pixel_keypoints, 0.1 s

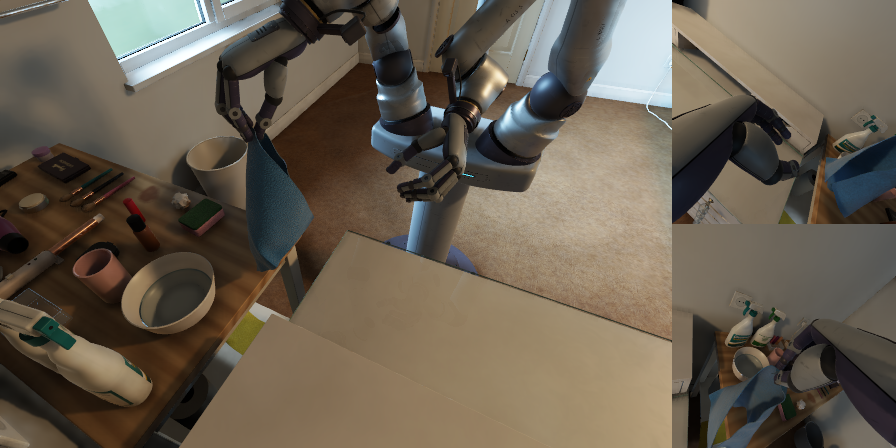R -124 -140 492, -18 74 65, -91 12 -39, 0, tips 16 44 137, 23 60 137, 5 61 140, -12 53 134. L 116 -82 589, -85 48 22, -28 -76 58, 36, tips 17 -25 137, 25 -78 138, 6 -78 138, -14 -78 134. Camera 1358, -5 -69 -73

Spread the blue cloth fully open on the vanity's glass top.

R435228433436366447422364449t504533484i499484493m500486493r500500500 L600373550538420525556449519t500500500i500500500r500500500
